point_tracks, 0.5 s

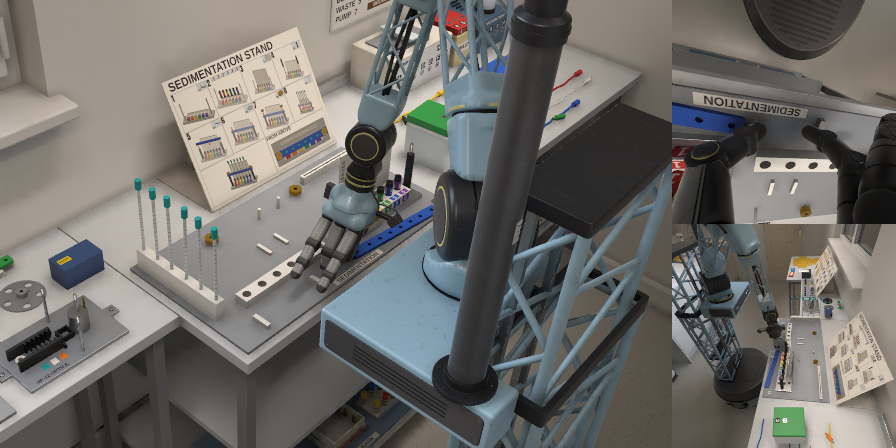R 6 72 1781, -22 83 51, -49 36 -79, 47, tips 0 -35 176, 30 123 159, 0 35 178, -30 121 160. Camera 1952, 6 -79 -60
0: (351.3, 208.7, 1.720)
1: (346.0, 252.1, 1.807)
2: (329.9, 264.8, 1.754)
3: (0.000, -0.035, 0.176)
4: (0.030, 0.123, 0.159)
5: (0.000, 0.035, 0.178)
6: (-0.030, 0.121, 0.160)

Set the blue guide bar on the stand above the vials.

0: (351.1, 206.3, 1.724)
1: (346.6, 249.5, 1.813)
2: (327.0, 260.8, 1.762)
3: (0.000, -0.037, 0.176)
4: (0.030, 0.125, 0.156)
6: (-0.030, 0.126, 0.156)
